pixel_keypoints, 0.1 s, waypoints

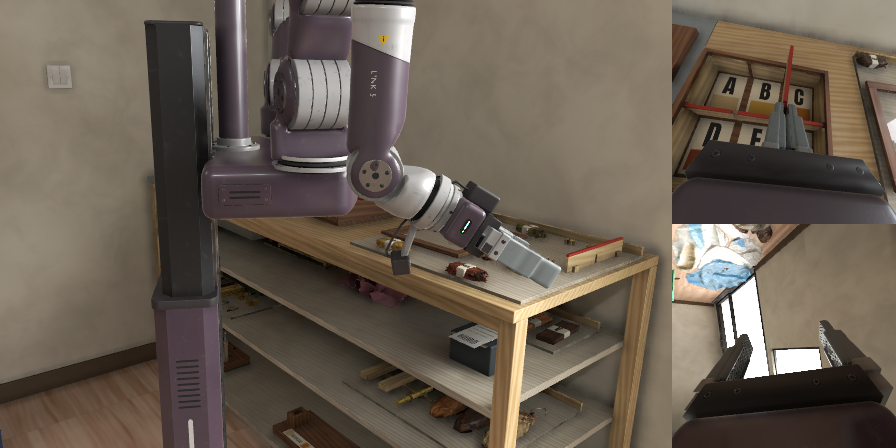R 237 44 730, 86 49 14, -3 -23 97, 94. L 40 -148 1822, 64 47 61, 59 22 -78, 5. Base. Camera 1277, 1 -97 -25

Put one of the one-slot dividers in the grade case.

R610481500 L488400502513432503511431500
